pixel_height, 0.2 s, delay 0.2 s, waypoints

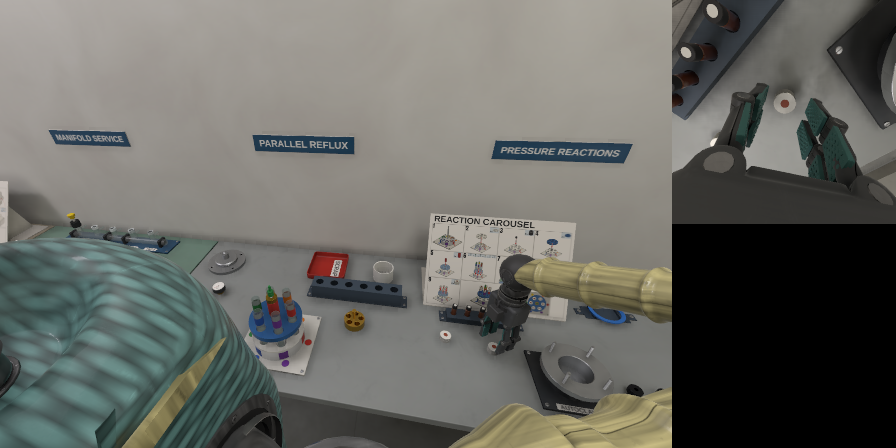R 412 732 552, 0 100 -1, 32 -1 -95, 48. Base. Camera 789, -2 54 84, 100 4 0

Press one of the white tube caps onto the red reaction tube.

R493344022500500500500 B501500500
